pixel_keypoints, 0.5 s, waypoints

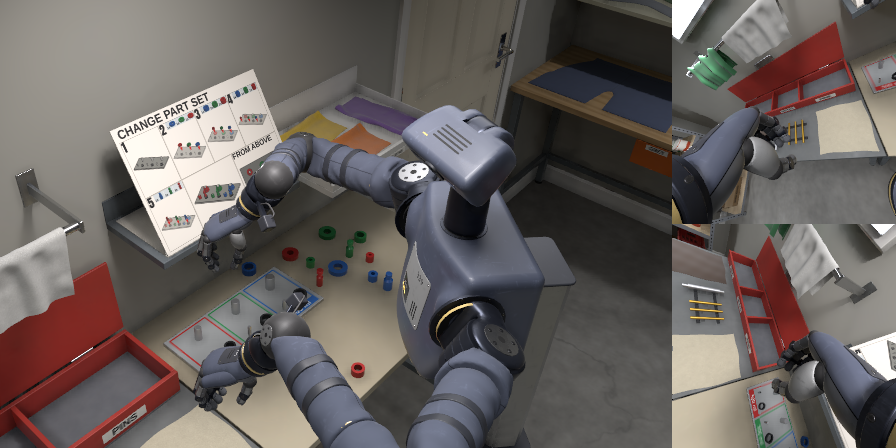R -227 82 1440, -4 78 62, -99 4 -12, 21, tips 15 29 125, 21 64 125, 4 65 125, -13 65 122, -27 67 109. L -176 286 1184, -4 79 62, 95 22 -22, 21, tips 16 -29 124, 21 -65 125, 4 -64 125, -13 -65 122, -27 -67 109. Base. Camera 1431, 4 -79 -62

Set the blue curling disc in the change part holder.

R385490499399558500376560499t500499499i500501500m500501500r500500499l500500500 L391680500408759500382747500t500500500m500499500r500501501l500499499 B500500326
